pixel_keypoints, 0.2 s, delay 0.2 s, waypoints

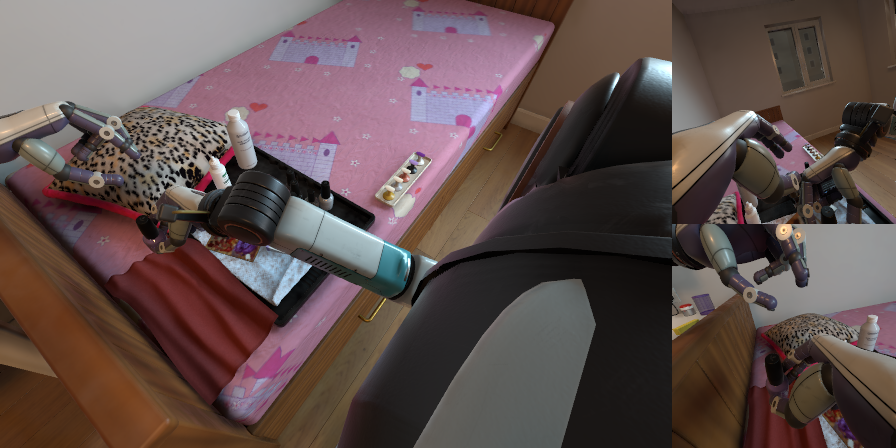R -282 21 509, -67 63 39, -42 -76 50, 22, tips 14 29 121, 25 67 123, 6 65 123, -8 28 64, -17 31 57. L -291 -81 431, 65 42 64, -53 85 -2, 28, tips 15 -26 122, 23 -69 123, 6 -69 123, -9 -31 78, -18 -32 70. Camera 614, 0 -59 -81

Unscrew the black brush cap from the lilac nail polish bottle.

R361442498325529506323508492t504524491i497485497m500488495r500500499l501500501 L181317482274439499297406495t500500500i500500500m500500500r500500500l501500499
